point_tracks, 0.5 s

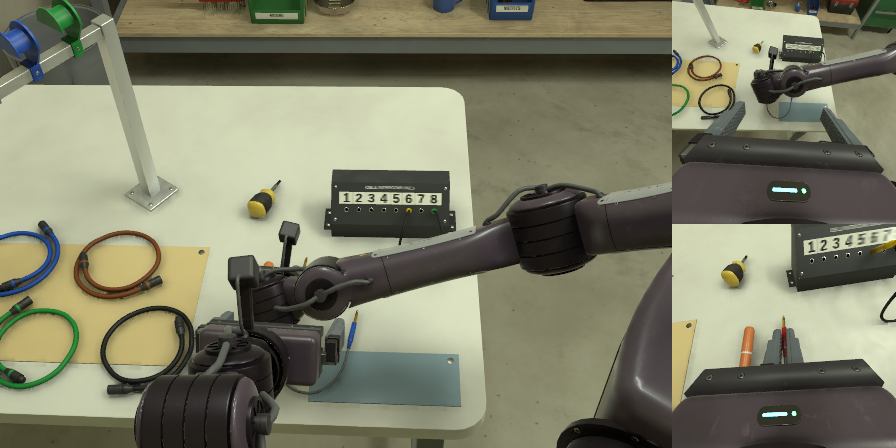R -54 76 1234, 14 -13 98, 99 7 -13, 7. L -58 110 862, 13 -13 98, 99 5 -13, 110. Camera 976, -4 -69 -73
0: (283.8, 289.7, 1.116)
1: (291.0, 272.1, 1.235)
2: (308.1, 273.4, 1.232)
10: (255.2, 358.0, 0.744)
11: (341.3, 329.3, 0.854)
12: (221.8, 321.6, 0.871)

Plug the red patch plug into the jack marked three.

0: (322.8, 213.6, 1.089)
1: (325.4, 230.9, 1.207)
2: (338.7, 231.4, 1.204)
10: (256.5, 357.2, 0.745)
11: (342.1, 328.8, 0.854)
12: (222.6, 320.9, 0.871)
